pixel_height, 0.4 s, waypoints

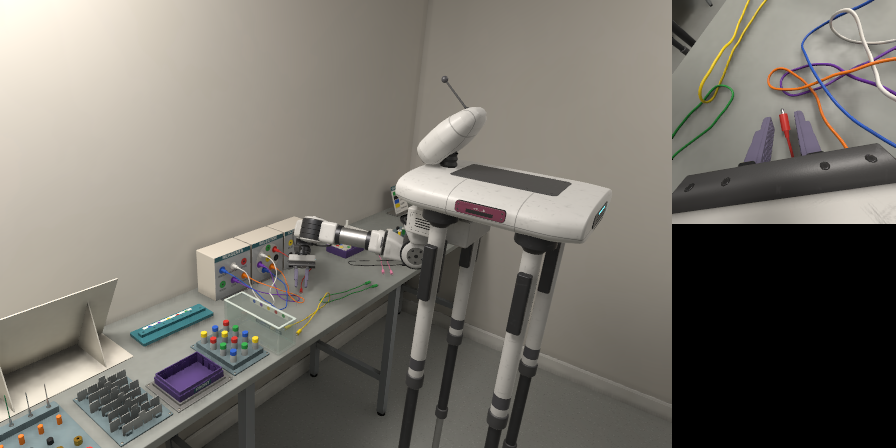R -92 933 1758, 2 78 -62, -100 0 -3, 29. Base. Camera 966, 2 35 94, 100 -6 0

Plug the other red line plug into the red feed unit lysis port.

R300288013496500500471 B500500500
